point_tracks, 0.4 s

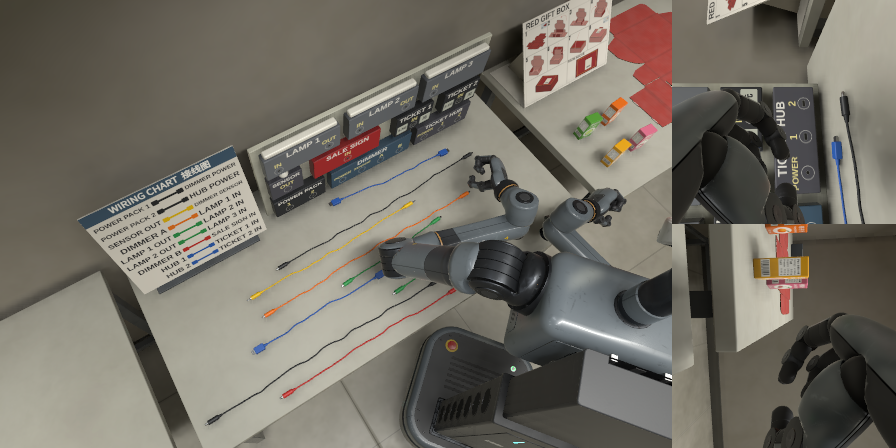R 792 -29 1340, 75 46 47, 43 -89 17, 10, tips 18 28 107, 26 65 109, 6 44 75, -13 40 67. L 397 -153 1371, -67 -12 73, -37 91 -19, 10, tips 18 -27 107, 26 -65 109, 6 -44 75, -13 -40 67. Base. Camera 1279, 0 -43 -90
0: (590.7, 192.3, 1.283)
1: (609.8, 217.3, 1.337)
2: (613.2, 208.1, 1.342)
3: (0.018, 0.028, 0.107)
4: (0.026, 0.065, 0.109)
5: (0.006, 0.044, 0.075)
6: (-0.013, 0.040, 0.067)
10: (508.9, 172.4, 1.283)
11: (468.7, 175.4, 1.368)
12: (472.0, 166.2, 1.374)
13: (0.018, -0.027, 0.107)
14: (0.026, -0.065, 0.109)
15: (0.006, -0.044, 0.075)
16: (-0.013, -0.040, 0.067)
base: (0.000, 0.000, 0.000)

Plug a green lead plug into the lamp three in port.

0: (590.1, 192.1, 1.283)
1: (609.2, 217.1, 1.337)
2: (612.6, 207.9, 1.343)
5: (0.006, 0.044, 0.074)
6: (-0.013, 0.041, 0.067)
10: (508.3, 172.5, 1.282)
11: (468.1, 175.6, 1.367)
12: (471.5, 166.3, 1.373)
13: (0.018, -0.027, 0.108)
14: (0.025, -0.065, 0.109)
15: (0.006, -0.044, 0.074)
16: (-0.013, -0.040, 0.066)
base: (-0.005, 0.000, 0.170)
